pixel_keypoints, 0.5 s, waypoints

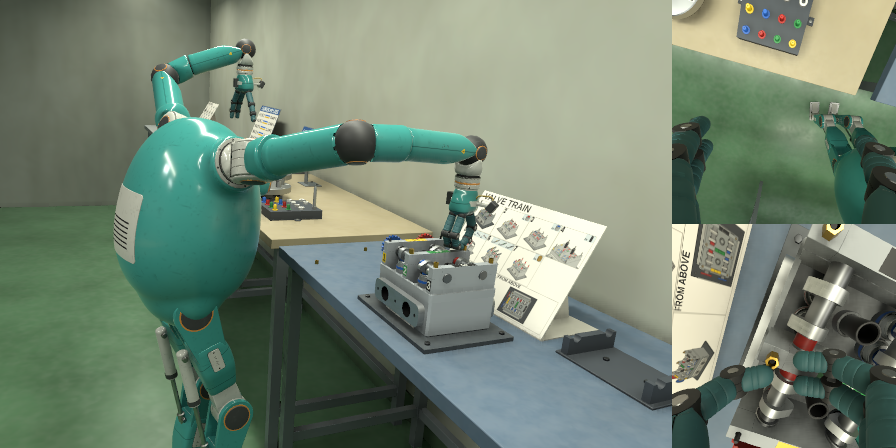R 296 58 1369, -7 97 25, -64 15 -75, 15, tips 0 -17 130, 12 15 130, -12 15 131. L -337 -394 2077, -7 97 24, 59 23 -78, 126, tips 0 75 145, 12 -74 147, -12 -74 147. Base. Camera 1400, 7 -97 -24

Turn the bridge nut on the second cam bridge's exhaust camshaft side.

R638464506634535504630538508t500502500i500500500m500500500 L408288499417341499398335499 B500499499
